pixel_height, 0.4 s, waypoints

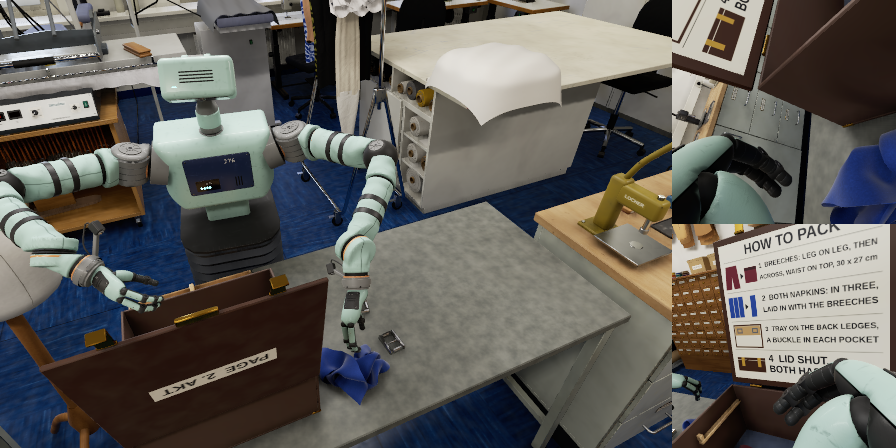R -380 634 613, 74 57 36, 44 0 -90, 41, tips 12 13 104, 18 66 106, 3 67 105. L 37 802 626, 26 96 -11, 31 3 95, 52, tips 12 -7 104, 17 -72 106, 3 -72 105. Base. Camera 935, -1 61 80, 100 2 0

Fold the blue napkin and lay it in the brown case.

R154290301500500500501t500501500i500500500m500500500 L354358079492547479501t500500500i500500500m500500500
